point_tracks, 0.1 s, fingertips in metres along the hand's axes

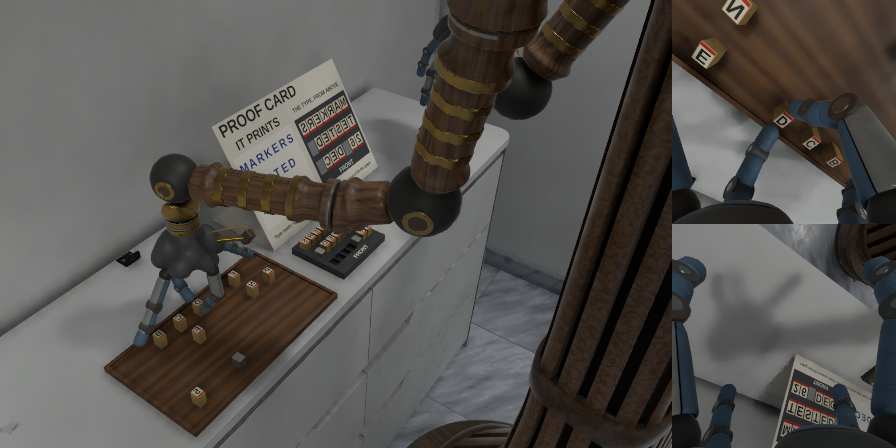R 290 -339 1566, -1 78 62, -74 41 -53, 195, tips 0 -110 179, 109 0 179, 0 109 179, -109 0 179. L -267 146 1238, -1 78 62, 81 37 -46, 25, tips 0 22 179, 146 0 158, 0 -23 179, -138 0 164. Camera 1826, 1 -78 -62
0: (460.3, 36.7, 1.491)
1: (481.5, 71.4, 1.623)
2: (424.6, 97.9, 1.509)
3 thumb: (0.000, -0.110, 0.179)
4 index: (0.109, 0.000, 0.179)
5 middle: (0.000, 0.109, 0.179)
6 ring: (-0.109, 0.000, 0.179)
10: (187.8, 251.4, 1.163)
11: (204.6, 303.5, 1.227)
12: (188.1, 293.7, 1.248)
13 thumb: (0.000, 0.022, 0.179)
14 index: (0.146, 0.000, 0.158)
15 middle: (0.000, -0.023, 0.179)
16 ring: (-0.138, 0.000, 0.164)

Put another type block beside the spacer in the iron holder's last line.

0: (460.4, 36.7, 1.491)
1: (481.6, 71.4, 1.622)
2: (424.7, 97.9, 1.509)
10: (188.6, 254.0, 1.167)
11: (205.2, 305.7, 1.231)
12: (188.8, 295.9, 1.252)
13 thumb: (0.000, 0.022, 0.178)
14 index: (0.146, 0.000, 0.157)
16 ring: (-0.143, 0.000, 0.160)
